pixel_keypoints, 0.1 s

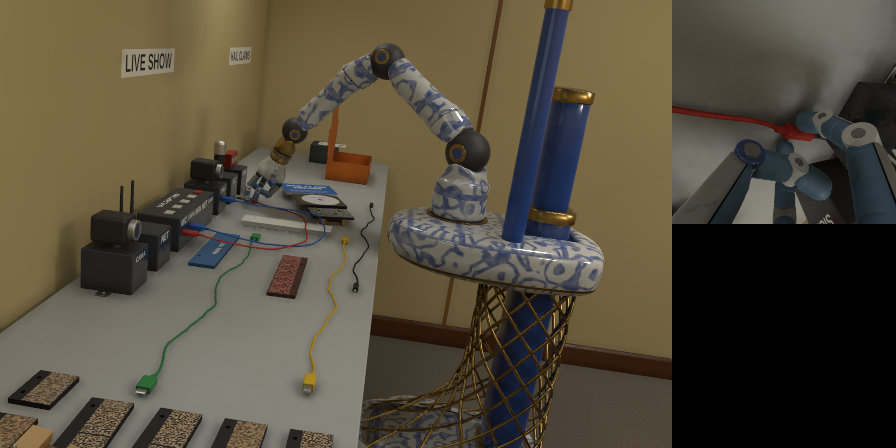R -241 -71 1992, -49 78 39, -78 -59 20, 31, tips 0 28 102, 18 11 147, -17 11 147. Base. Camera 508, 12 -96 -27

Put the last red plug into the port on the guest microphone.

R437414499427472499412454499t500500500i500500501m498500500 B500500500
